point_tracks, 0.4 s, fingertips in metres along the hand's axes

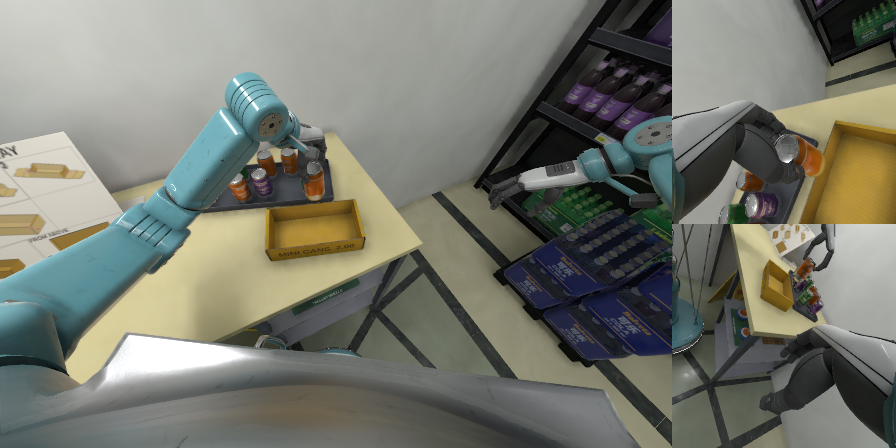R 431 -39 544, 0 57 82, -94 -28 19, 67, tips 15 6 125, 21 88 126, 4 88 125. L -56 -129 532, 0 56 83, -41 75 -52, 45, tips 15 -15 125, 21 -76 126, 3 -75 125. Base. Camera 1419, 0 -56 -83
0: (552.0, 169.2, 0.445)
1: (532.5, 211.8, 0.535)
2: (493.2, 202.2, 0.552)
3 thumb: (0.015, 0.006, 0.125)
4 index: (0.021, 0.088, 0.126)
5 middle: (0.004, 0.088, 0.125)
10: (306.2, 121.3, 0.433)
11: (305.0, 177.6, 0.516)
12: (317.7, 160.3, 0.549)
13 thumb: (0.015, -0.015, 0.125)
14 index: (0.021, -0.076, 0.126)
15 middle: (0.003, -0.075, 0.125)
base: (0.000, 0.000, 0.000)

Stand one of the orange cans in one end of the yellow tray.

0: (552.0, 169.2, 0.445)
1: (532.5, 211.8, 0.535)
2: (493.2, 202.3, 0.552)
10: (341.9, 148.9, 0.414)
11: (336.5, 200.8, 0.499)
12: (344.5, 185.6, 0.526)
13 thumb: (0.017, -0.045, 0.118)
14 index: (0.020, -0.055, 0.121)
15 middle: (0.004, -0.065, 0.123)
